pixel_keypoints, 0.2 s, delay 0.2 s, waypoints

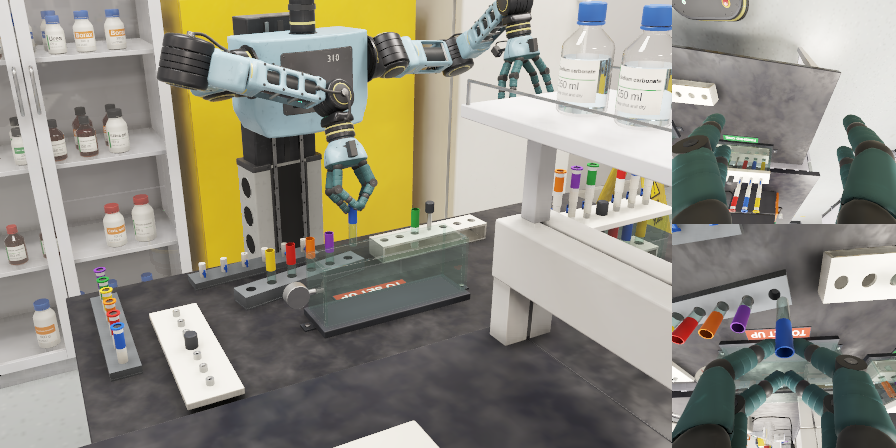R 39 -39 1334, 21 98 -2, 92 -19 34, 12, tips 19 -14 130, 19 15 131, -19 6 128, -19 -6 128. L 468 -325 1628, 17 97 16, 84 -22 49, 112, tips 19 66 131, 19 -66 131, -19 -66 131, -19 66 131. Base. Camera 615, -3 -93 -38

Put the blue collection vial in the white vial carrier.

R545342515562425524567421525t500510496i500485493m500493497r500507497 L682229500705298500668307500 B500500500
